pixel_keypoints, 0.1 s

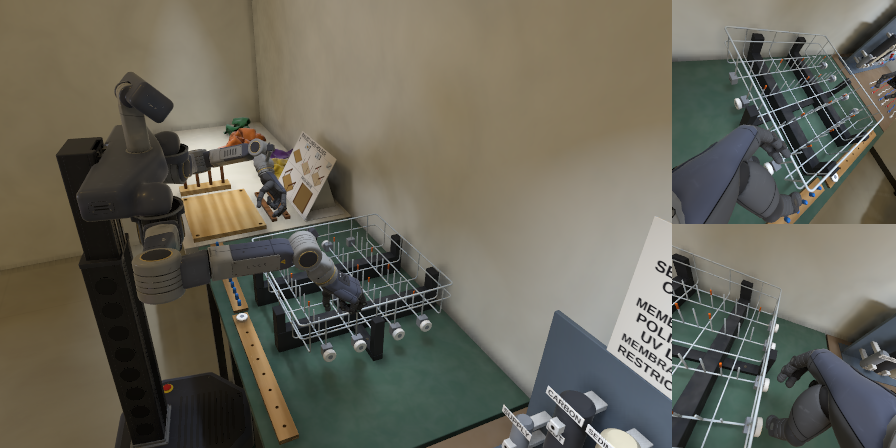R 11 210 1215, -14 76 63, 98 4 18, 46, tips 15 17 124, 24 77 126, 6 77 125, -10 40 66, -21 39 60. L -233 -53 1649, -31 82 -48, -86 -45 -22, 46, tips 14 -16 124, 24 -77 125, 7 -78 125, -10 -40 66, -21 -39 60. Base. Camera 986, 0 -88 -48

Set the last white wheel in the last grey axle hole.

R511573500490622499517622500t500500500m500499501r500500500l500500500 L437444457412482469433496464t500500500i499499500m500500500r500499499l500500500 B500500500
